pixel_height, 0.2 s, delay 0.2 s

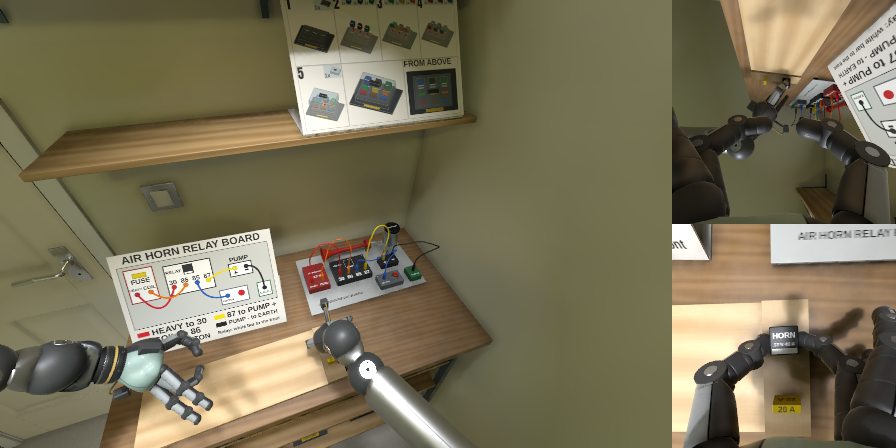R -30 750 393, -19 86 47, 93 0 37, 21, tips 0 -20 144, 23 87 140, 0 19 146, -23 89 140. L -286 603 262, 67 66 32, -43 0 90, 21, tips 0 21 129, 23 -103 129, 0 -18 130, -23 -102 129. Base. Camera 791, 0 64 77, 100 0 0

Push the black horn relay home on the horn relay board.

R324332061500500500485t500530484i500492504m500456471r500498502 L201360188500500500501t500500500i500501501m500500500r500499500 B500500500
